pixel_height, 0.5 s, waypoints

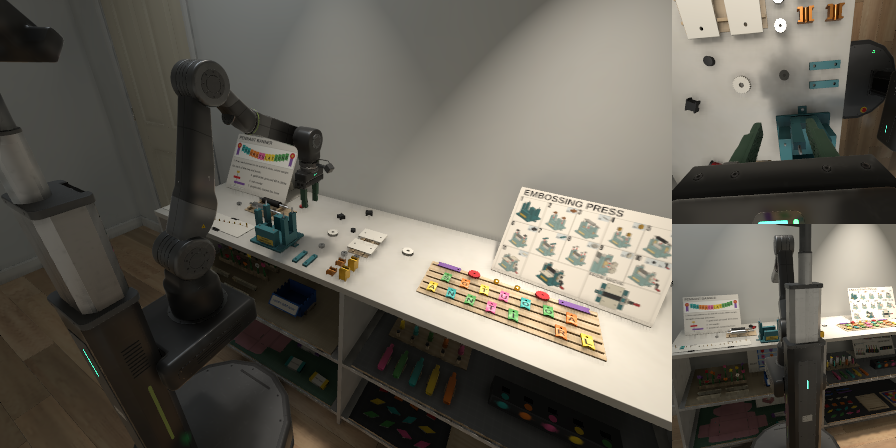R -90 471 1015, -1 100 0, -51 -1 -86, 57. Base. Camera 654, 1 49 87, 100 -1 0

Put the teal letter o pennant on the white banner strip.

R359221143500501499500 B500500500
